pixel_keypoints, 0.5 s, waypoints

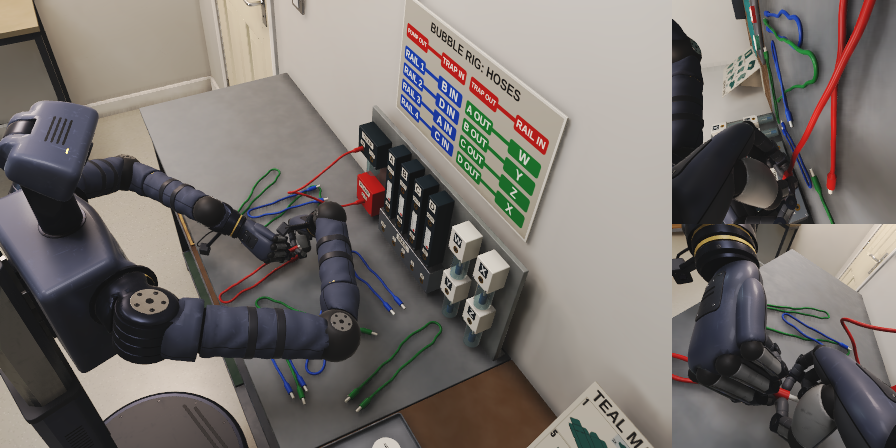R -99 68 1489, -14 75 65, -42 -64 64, 3, tips 18 34 107, 18 57 108, 7 45 62, -11 43 56, -22 42 51. L -117 69 1473, 74 11 66, -46 -63 62, 0, tips 16 -35 124, 18 -56 126, 7 -45 63, -10 -43 56, -22 -42 51. Base. Camera 1157, 0 -71 -71

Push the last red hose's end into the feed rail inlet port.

R465485500463546497457531503t499491501i499509500m500499507r500498505l501498504 L412534500451536500454543500t502482494i502518492m500500500r500500500l501501501 B500500500
